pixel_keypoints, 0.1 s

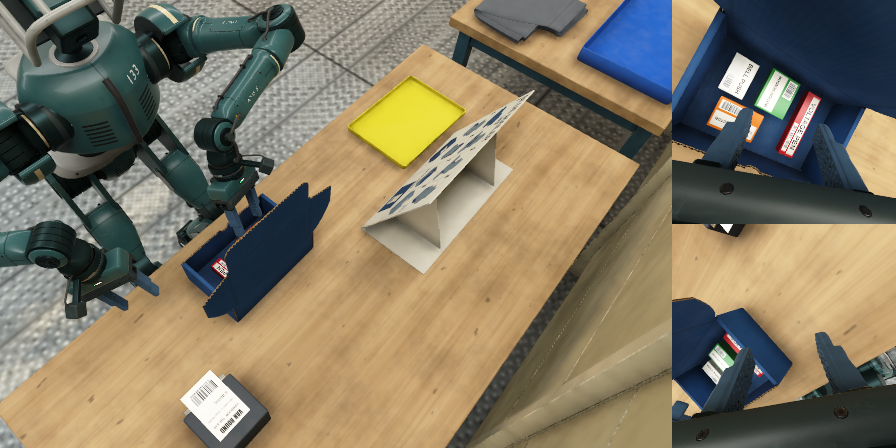R -381 139 979, 35 51 78, -90 42 13, 60. L -189 -7 1092, 20 78 60, -39 62 -68, 60. Base. Camera 1873, 3 -52 -85

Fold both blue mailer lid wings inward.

R262572489328604480295623492 L409401523417489515431458520 B500500500
